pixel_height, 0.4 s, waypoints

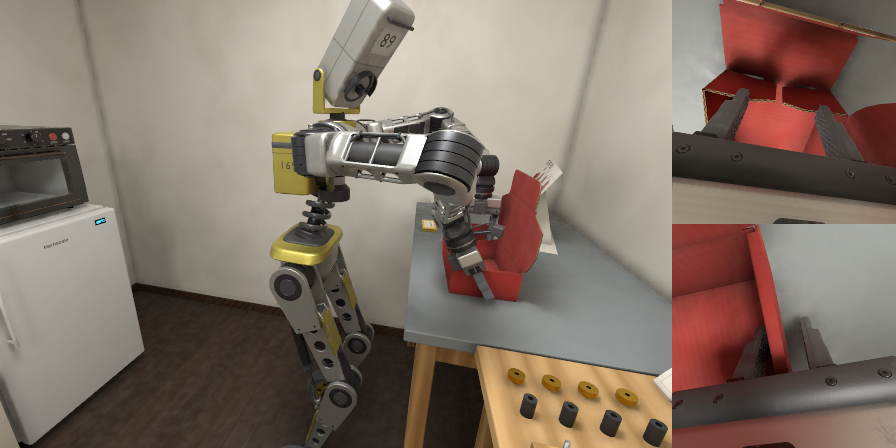R 370 397 682, 49 85 -20, -25 -9 -96, 36. L 426 339 911, 1 100 -1, 97 -1 -26, 75. Base. Camera 418, 1 32 95, 100 -2 0

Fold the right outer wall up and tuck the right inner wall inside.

R486295009493501498500 L472236070501500501501 B500500500
